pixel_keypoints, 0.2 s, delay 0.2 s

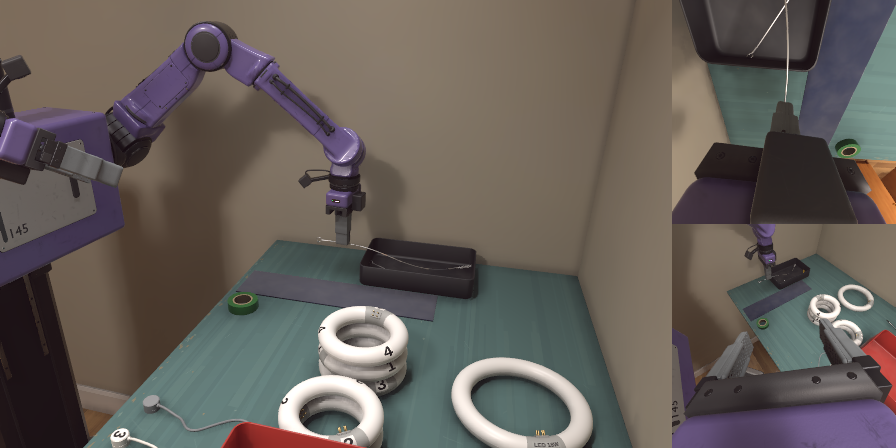R -329 -70 697, 67 29 69, 69 11 -72, 94. L 16 33 1152, -1 92 40, -37 36 -86, 0. Base. Camera 573, 0 -92 -39

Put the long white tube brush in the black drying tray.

R164370500 L517452502511527506518523503 B500500500
